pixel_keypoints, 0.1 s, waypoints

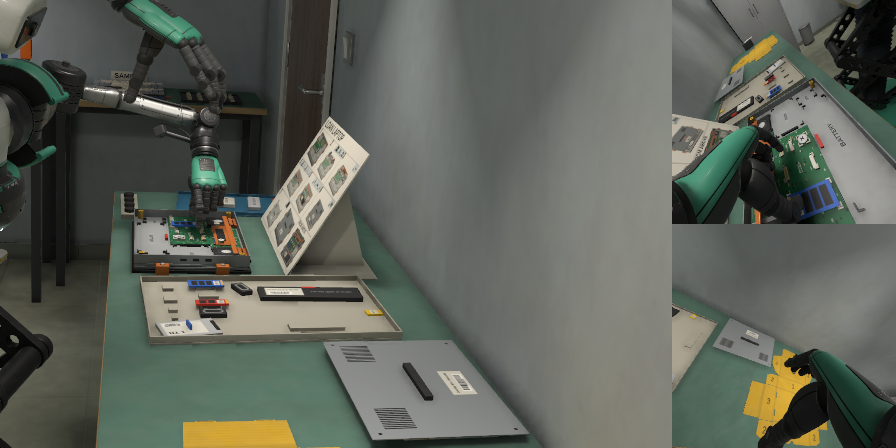R -218 -169 1308, -8 96 27, 99 10 -4, 96, tips 15 -12 123, 21 106 124, 4 106 125, -13 107 122, -28 104 102. L -310 -13 2146, -16 95 25, -30 -29 91, 46, tips 15 -6 122, 15 -89 124, 6 -44 74, -10 -40 66, -22 -39 60. Base. Camera 658, 8 -96 -27

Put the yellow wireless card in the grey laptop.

R341178500296307500380319500 L390429453373504452394519456t500501501i500500501m500500500r499499500l500500500 B500500500
